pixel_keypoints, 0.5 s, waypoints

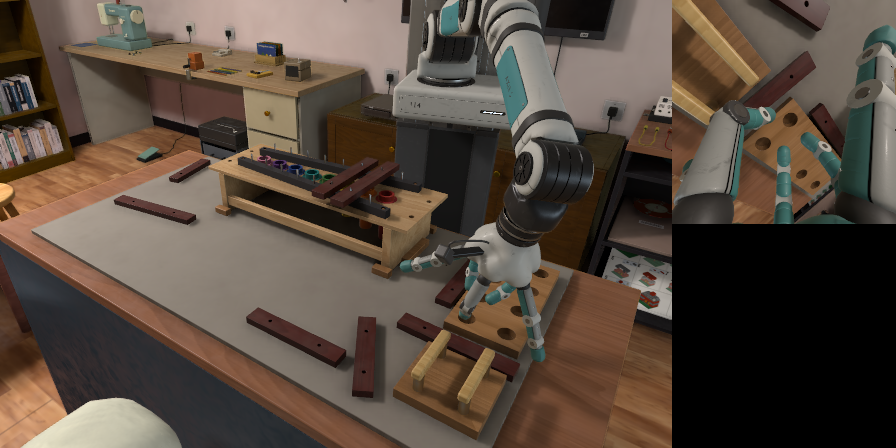R 216 117 748, -17 71 68, 61 -47 64, 44, tips 0 -30 147, 111 -36 131, 18 24 147, -18 24 146, -112 -36 130. Base. Camera 571, 0 -87 -50

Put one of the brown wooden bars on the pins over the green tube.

R661552529621646525641609527i502499497m500500500r500500500l500500500
